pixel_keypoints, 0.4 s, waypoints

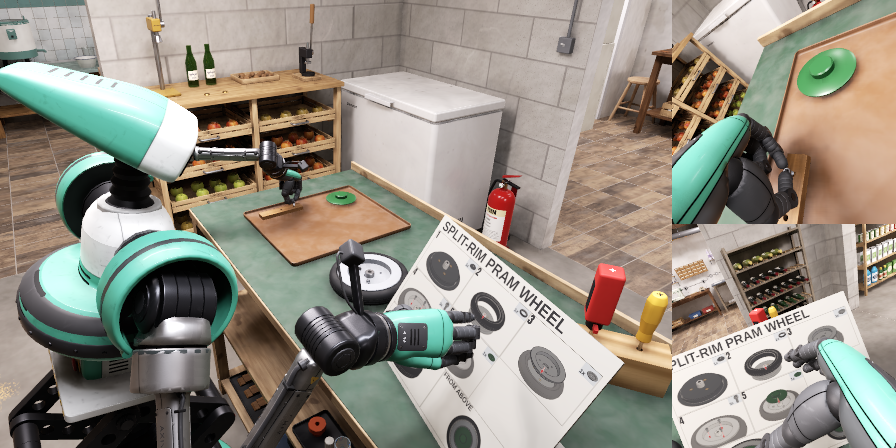R 137 140 710, 23 11 97, 97 3 -24, 96, tips 15 -12 123, 21 106 124, 4 106 125, -13 107 122, -28 104 102. L -135 -68 1525, 1 87 49, -39 45 -80, 0, tips 17 -35 106, 19 -53 108, 7 -44 69, -10 -41 61, -21 -40 55. Base. Camera 1523, 0 -88 -48

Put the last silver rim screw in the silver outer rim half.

R586652500 L455397484455454484458450484t500498499i500501499m500500500r500500500l500500500 B500500500
